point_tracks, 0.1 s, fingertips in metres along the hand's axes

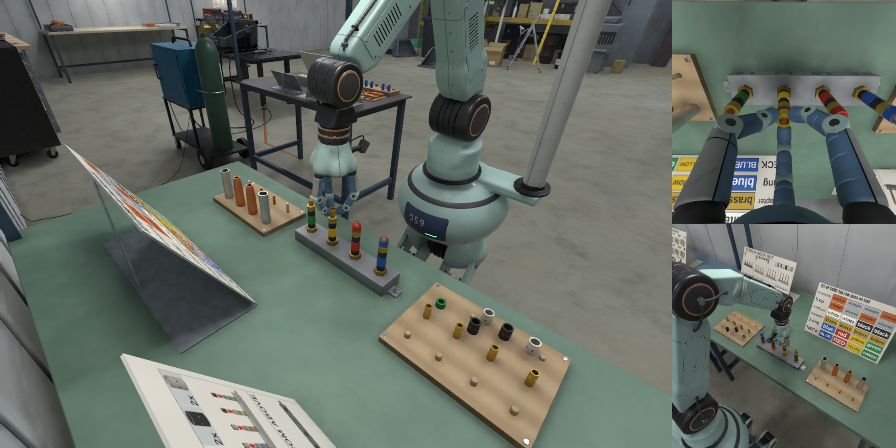R -8 -35 716, -2 83 56, 27 54 -80, 12, tips 0 -15 146, 13 7 146, -12 7 146. Base. Camera 496, 2 -83 -56
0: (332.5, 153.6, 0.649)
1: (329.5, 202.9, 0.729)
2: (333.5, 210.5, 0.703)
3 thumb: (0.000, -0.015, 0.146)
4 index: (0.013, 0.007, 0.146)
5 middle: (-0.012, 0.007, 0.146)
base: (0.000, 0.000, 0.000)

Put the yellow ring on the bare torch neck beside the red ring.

0: (332.5, 156.1, 0.652)
1: (330.2, 206.4, 0.727)
2: (332.7, 211.2, 0.711)
3 thumb: (0.000, -0.003, 0.140)
4 index: (-0.002, -0.003, 0.137)
5 middle: (0.004, -0.002, 0.137)
